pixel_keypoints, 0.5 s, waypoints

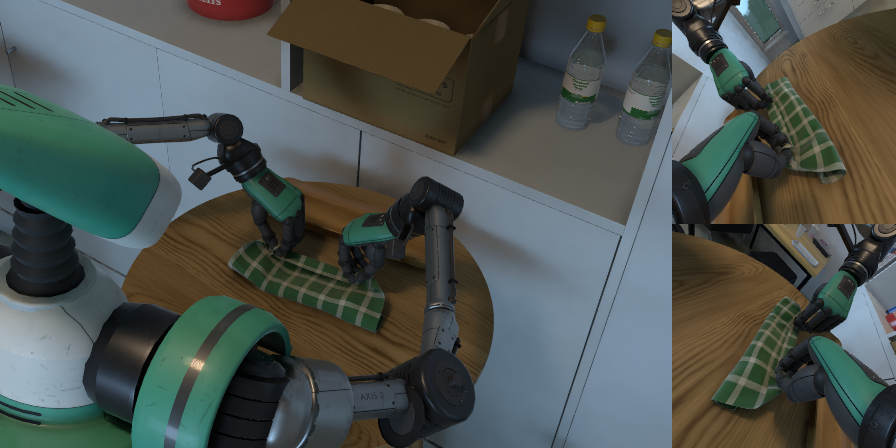R 40 85 1479, -4 75 66, -89 -32 31, 0, tips 17 45 121, 22 57 125, 4 54 124, -12 51 122, -28 53 109. L -101 37 1525, -4 75 66, -89 -32 32, 0, tips 16 -46 121, 21 -58 126, 4 -54 124, -13 -51 122, -28 -53 109. Base. Camera 1862, 3 -75 -66

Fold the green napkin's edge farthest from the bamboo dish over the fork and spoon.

R533512513536595512523588513t498492502i499501499m500506501r500508500l500508500 L436462516430538516444545515t500509502i500499499m500494501r500492500l500492500
